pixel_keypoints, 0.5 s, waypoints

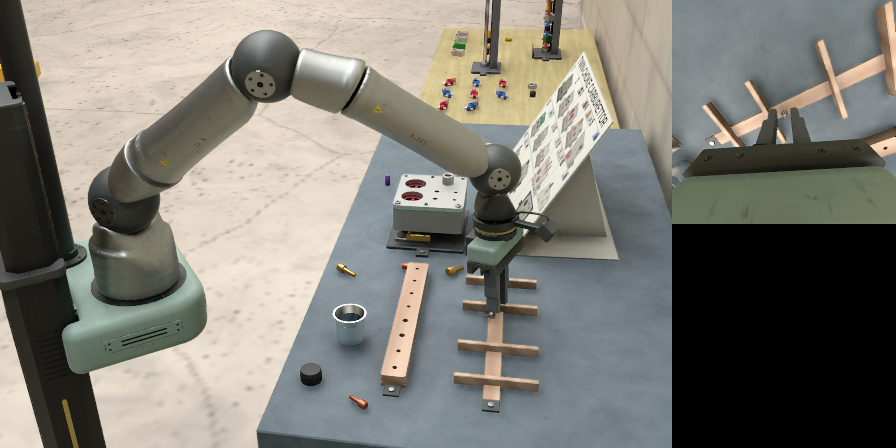R 256 121 1260, 10 90 43, -55 41 -72, 19. Base. Camera 746, -4 -88 -47

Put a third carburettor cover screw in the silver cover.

R657531509663621508653638508 B500500500
